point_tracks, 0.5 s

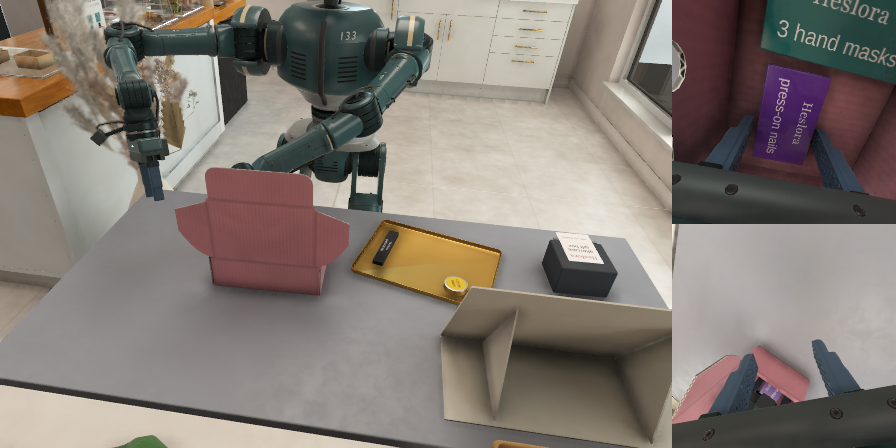R -399 -68 1039, 10 96 27, -57 -17 81, 60. L -203 78 1130, -3 83 56, -11 55 -82, 64. Base. Camera 720, 3 -83 -56
0: (142.1, 137.1, 1.007)
1: (158.1, 194.3, 1.007)
2: (148.7, 190.1, 1.071)
10: (246.5, 213.7, 1.063)
11: (245.6, 266.9, 1.095)
12: (254.6, 245.3, 1.164)
base: (0.000, 0.000, 0.000)

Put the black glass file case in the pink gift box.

10: (247.3, 177.1, 1.008)
11: (245.8, 234.1, 1.042)
12: (256.8, 213.7, 1.110)
